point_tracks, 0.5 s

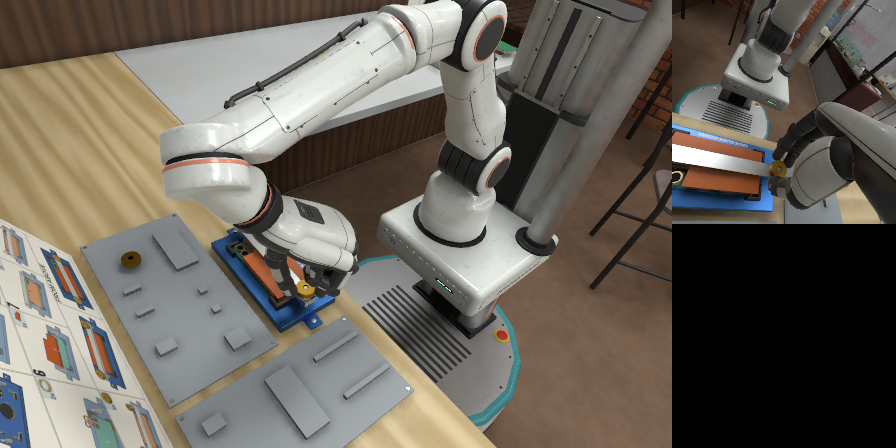R -44 91 710, -10 73 67, 94 -15 31, 24, tips 21 41 177, 34 86 178, 8 85 178, -14 61 79, -31 59 72. Base. Camera 616, 12 -73 -67
0: (312.1, 225.5, 0.629)
1: (292.7, 285.3, 0.703)
2: (320.0, 279.8, 0.716)
3: (0.021, 0.041, 0.177)
4: (0.034, 0.086, 0.178)
5: (0.008, 0.085, 0.178)
6: (-0.014, 0.061, 0.079)
7: (-0.031, 0.059, 0.072)
base: (0.000, 0.000, 0.000)

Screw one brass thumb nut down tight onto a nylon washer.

0: (315.0, 226.9, 0.628)
1: (304.0, 295.9, 0.692)
2: (312.4, 271.1, 0.729)
3: (0.020, 0.038, 0.176)
4: (0.034, 0.090, 0.178)
5: (0.008, 0.089, 0.178)
6: (-0.015, 0.061, 0.080)
7: (-0.030, 0.059, 0.072)
